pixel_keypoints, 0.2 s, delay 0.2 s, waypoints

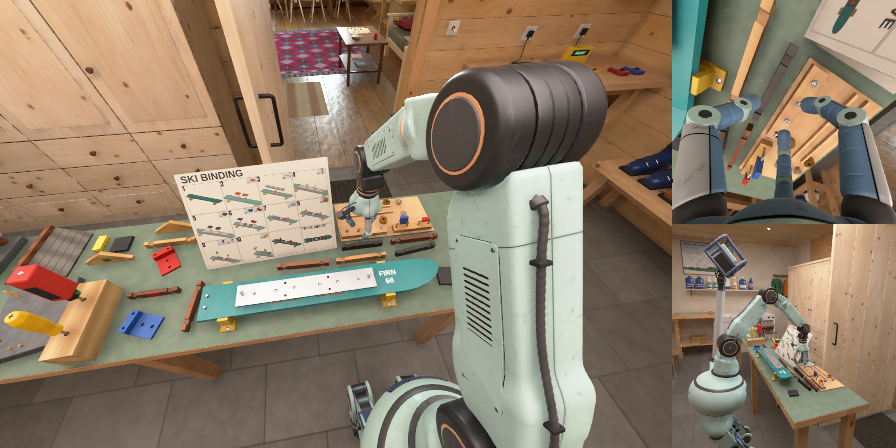R 84 6 746, 0 63 78, -14 -77 62, 50, tips 0 -38 147, 26 15 147, -27 16 147. Base. Head -9 52. Camera 678, 0 -62 -78

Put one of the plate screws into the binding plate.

R538456550536502556532487532t500517500i491495500m510493500 B500500500
